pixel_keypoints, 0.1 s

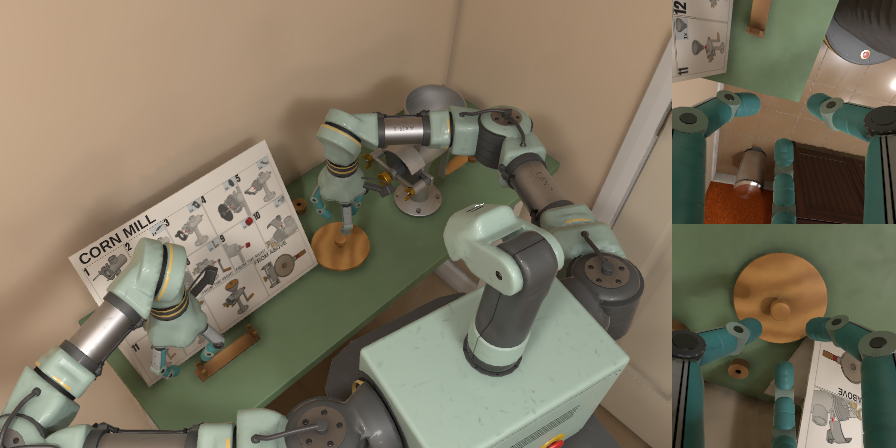R 12 -14 1422, 0 62 78, -75 52 -41, 41, tips 0 -29 146, 25 14 146, -24 14 146. L -241 209 1128, 1 62 78, 100 2 -2, 45, tips 0 30 146, 26 -15 147, -26 -15 147. Base. Camera 1227, 0 -62 -79

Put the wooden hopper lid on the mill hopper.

R503440515515485515490510513t500500500i500501500m500500500 L337634500372692500329691500t500500500i500500500m501500500 B500500500
